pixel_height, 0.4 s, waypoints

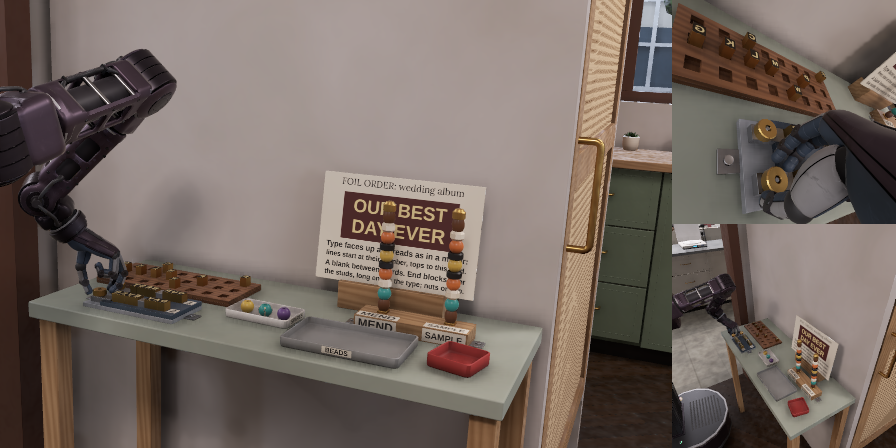R -404 429 1343, 0 100 -1, 89 0 46, 26, tips 13 20 104, 20 59 105, 5 59 106, -8 33 55, -18 33 50. Base. Camera 462, 1 21 98, 100 -5 0

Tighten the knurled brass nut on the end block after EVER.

R099287033499384501500t499499500i500500500m500500499r500500499l500500500 B500500500
